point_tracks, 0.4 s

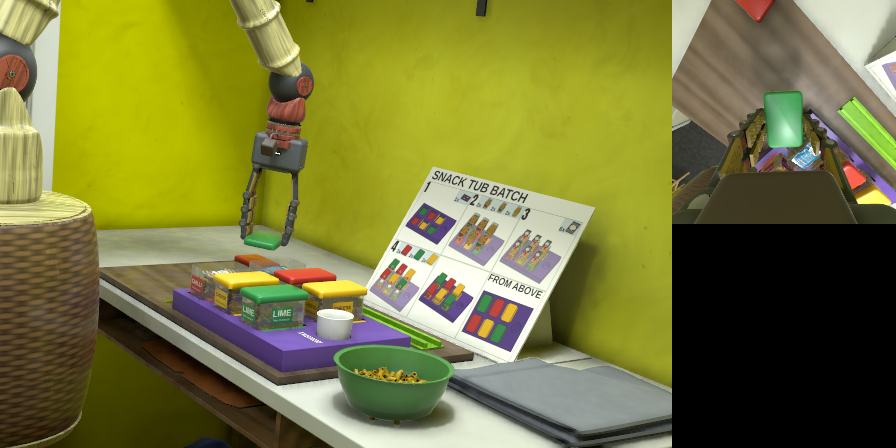R -128 13 2069, -17 97 19, 97 20 -15, 59. Base. Camera 1314, 9 -98 -18
0: (276.1, 166.7, 2.046)
1: (245.2, 225.8, 2.075)
2: (286.1, 234.5, 2.063)
base: (0.000, 0.000, 0.000)

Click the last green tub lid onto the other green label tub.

0: (285.3, 168.1, 2.006)
1: (257.3, 227.4, 2.043)
2: (288.2, 237.2, 2.016)
